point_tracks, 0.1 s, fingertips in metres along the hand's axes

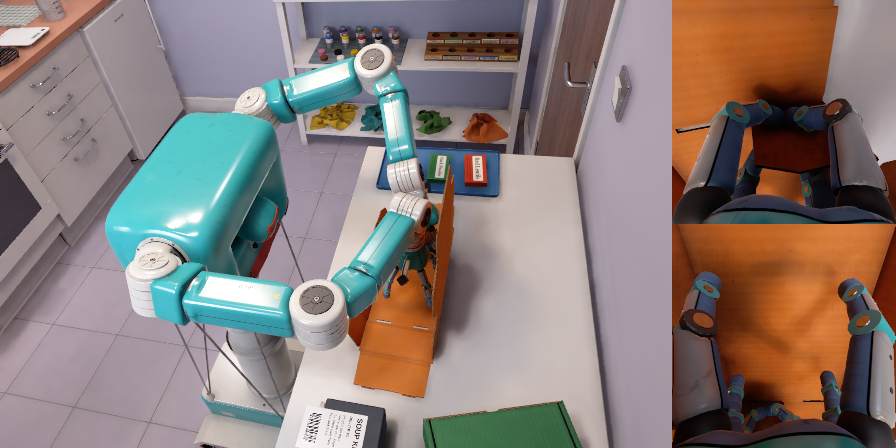R 170 127 1180, 11 70 70, -48 -58 66, 123, tips 0 -71 124, 65 0 126, 0 65 126, -71 0 124. L 231 48 1264, 37 71 60, 83 -54 14, 5, tips 0 10 117, 9 0 118, 0 -9 117, -8 0 116. Base. Camera 973, -11 -70 -71
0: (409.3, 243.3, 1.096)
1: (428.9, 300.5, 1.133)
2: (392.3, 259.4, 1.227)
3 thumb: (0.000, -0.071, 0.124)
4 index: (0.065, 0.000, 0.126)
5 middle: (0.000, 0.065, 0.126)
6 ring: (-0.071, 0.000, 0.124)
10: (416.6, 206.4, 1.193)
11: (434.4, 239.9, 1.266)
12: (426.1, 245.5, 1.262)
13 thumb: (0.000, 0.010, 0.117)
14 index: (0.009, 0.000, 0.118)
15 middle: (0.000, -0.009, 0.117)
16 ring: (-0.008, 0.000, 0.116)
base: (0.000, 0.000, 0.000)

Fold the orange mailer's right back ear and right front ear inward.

0: (404.7, 251.4, 1.077)
1: (425.4, 309.6, 1.113)
2: (387.3, 266.5, 1.209)
3 thumb: (0.000, -0.071, 0.123)
4 index: (0.072, 0.000, 0.123)
5 middle: (0.000, 0.071, 0.123)
6 ring: (-0.072, 0.000, 0.123)
10: (417.3, 212.2, 1.205)
11: (433.9, 245.1, 1.279)
12: (426.2, 250.2, 1.276)
13 thumb: (0.000, 0.011, 0.118)
14 index: (0.006, 0.000, 0.117)
15 middle: (0.000, -0.007, 0.116)
16 ring: (-0.007, 0.000, 0.116)
